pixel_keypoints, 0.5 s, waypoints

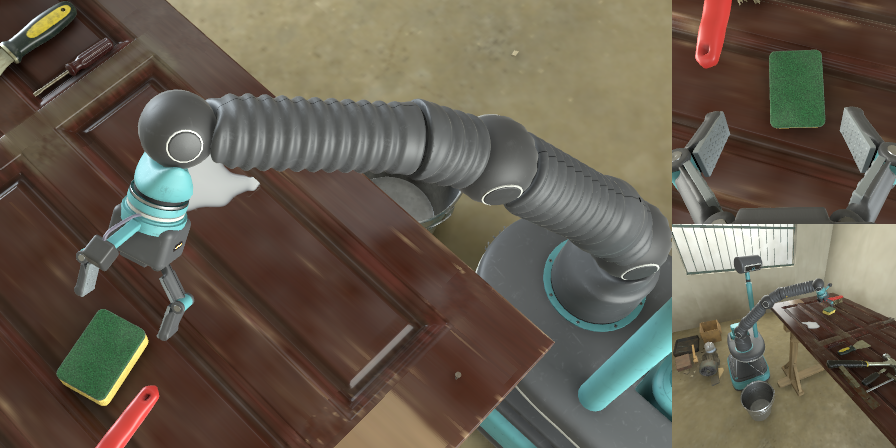R -236 100 1041, -33 84 44, -88 -44 17, 96. Camera 1892, 4 -43 -90

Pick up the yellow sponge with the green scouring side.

R295551529
